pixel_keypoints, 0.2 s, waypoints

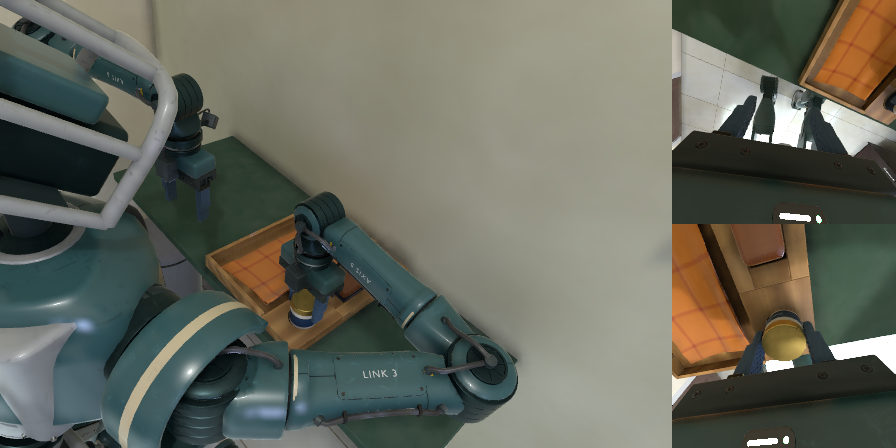R -54 144 812, -14 75 65, 69 55 -48, 51. L -272 -37 830, -14 75 65, 82 46 -35, 72. Base. Camera 701, 15 -75 -65

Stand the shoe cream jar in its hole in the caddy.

R475557511458609507479641513 L346384499369485500334452500 B500500500
